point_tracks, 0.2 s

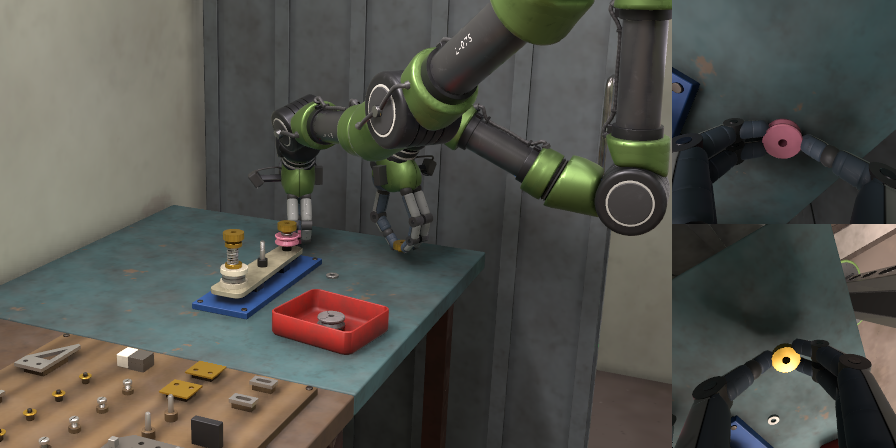R 108 29 1661, 10 98 18, 69 6 -72, 18, tips 0 -18 143, 12 17 145, -12 18 145. L -67 28 1767, -2 95 30, -9 -30 95, 30, tips 0 24 128, 12 -23 130, -12 -23 131. Base. Camera 560, 2 -95 -30
0: (394.6, 168.6, 1.640)
1: (392.6, 240.1, 1.675)
2: (409.6, 241.8, 1.648)
3: (0.000, -0.018, 0.143)
4: (0.012, 0.017, 0.145)
5: (-0.012, 0.018, 0.145)
10: (297.1, 172.5, 1.731)
11: (295.9, 234.6, 1.790)
12: (297.5, 243.6, 1.743)
13: (0.000, 0.024, 0.128)
14: (0.012, -0.023, 0.130)
15: (-0.012, -0.023, 0.131)
base: (0.000, 0.000, 0.000)

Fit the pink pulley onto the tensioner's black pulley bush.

0: (394.6, 168.6, 1.640)
1: (395.9, 240.3, 1.670)
2: (406.3, 241.4, 1.653)
3: (0.000, 0.020, 0.121)
4: (0.012, -0.015, 0.128)
5: (-0.012, -0.018, 0.125)
10: (296.8, 172.3, 1.729)
11: (295.8, 235.7, 1.782)
12: (297.0, 242.1, 1.749)
13: (0.000, 0.018, 0.126)
14: (0.012, -0.017, 0.128)
15: (-0.012, -0.017, 0.128)
